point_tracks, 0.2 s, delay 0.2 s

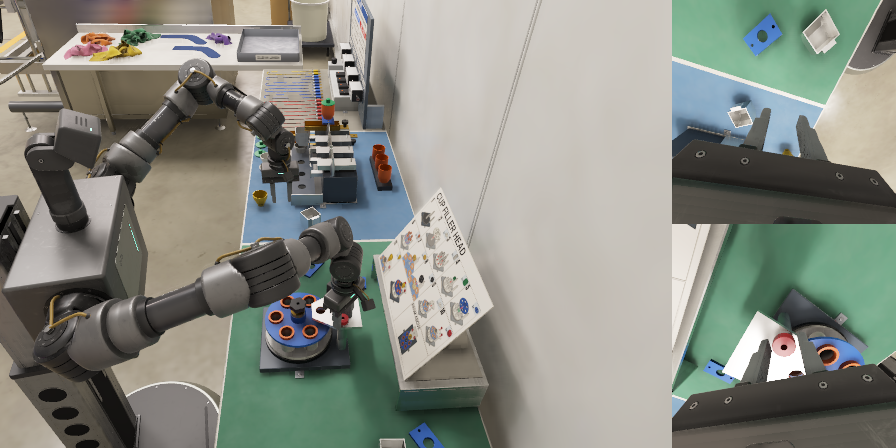R 17 245 1168, -3 77 64, -61 49 -62, 37. L -171 -83 1427, -3 77 64, -99 8 -14, 37. Base. Camera 1869, 3 -77 -64
0: (343.9, 286.1, 1.092)
1: (348.3, 311.0, 1.186)
2: (334.9, 324.7, 1.151)
10: (278.8, 164.3, 1.350)
11: (271.7, 197.3, 1.423)
12: (289.8, 196.0, 1.431)
base: (0.000, 0.000, 0.000)

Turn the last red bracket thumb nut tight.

0: (343.6, 285.9, 1.092)
1: (338.1, 309.3, 1.189)
2: (345.2, 326.3, 1.148)
10: (278.7, 164.3, 1.350)
11: (271.6, 197.4, 1.423)
12: (289.7, 196.1, 1.431)
